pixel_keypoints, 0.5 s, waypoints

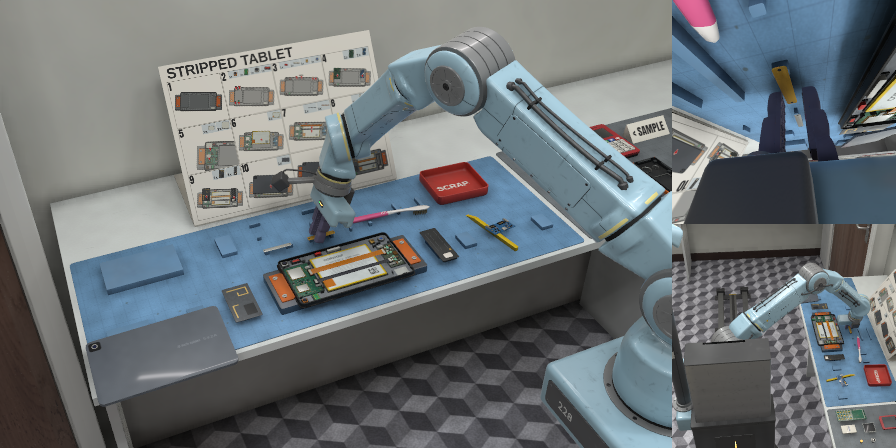R -36 10 1412, -29 83 47, 38 55 -74, 16. Base. Camera 877, -2 -80 -60

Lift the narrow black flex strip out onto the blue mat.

R525413461502495461508509464 B500500500
